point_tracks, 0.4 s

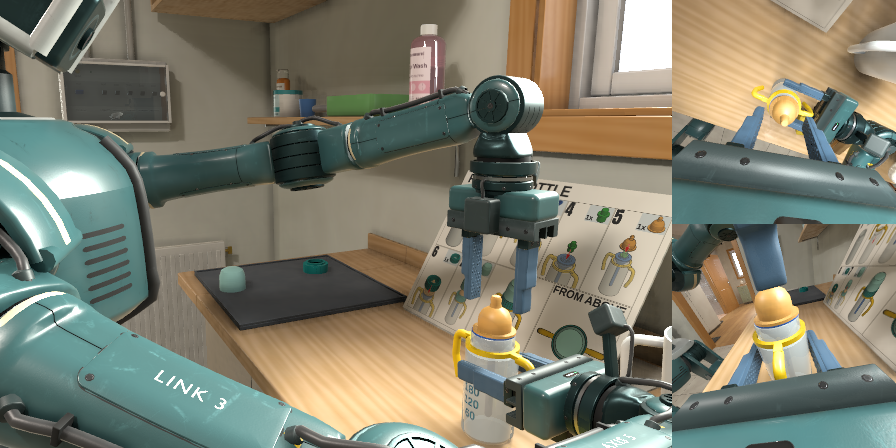R 179 164 617, -50 -8 86, 86 -10 49, 59. L 182 80 602, 0 98 18, 63 14 -77, 54. Base. Camera 1244, 0 -98 -19
0: (582.4, 402.1, 0.513)
1: (463.8, 372.0, 0.597)
2: (512.9, 356.2, 0.636)
10: (500.8, 188.2, 0.579)
11: (524.8, 301.9, 0.573)
12: (468.3, 286.0, 0.630)
base: (0.000, 0.000, 0.000)

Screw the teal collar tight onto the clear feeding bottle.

0: (582.4, 402.2, 0.513)
1: (468.0, 370.9, 0.600)
2: (509.1, 357.5, 0.633)
10: (469.7, 151.4, 0.620)
11: (504.5, 258.5, 0.607)
12: (431.2, 245.0, 0.677)
